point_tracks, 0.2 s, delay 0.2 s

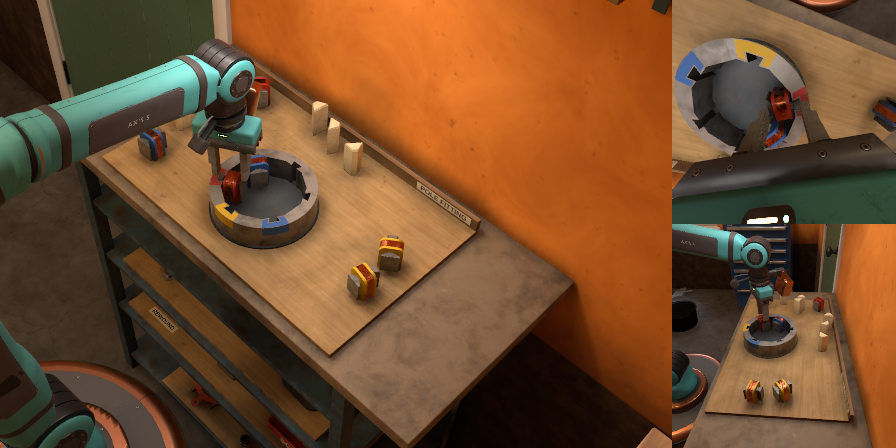R -189 -97 1536, -3 66 75, -97 -20 14, 44. Camera 1197, 5 -65 -76
0: (225.4, 119.1, 1.445)
1: (246.7, 172.6, 1.531)
2: (212.9, 165.7, 1.540)

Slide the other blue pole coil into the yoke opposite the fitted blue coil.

0: (187.3, 94.6, 1.464)
1: (211.0, 143.3, 1.560)
2: (175.7, 147.2, 1.550)
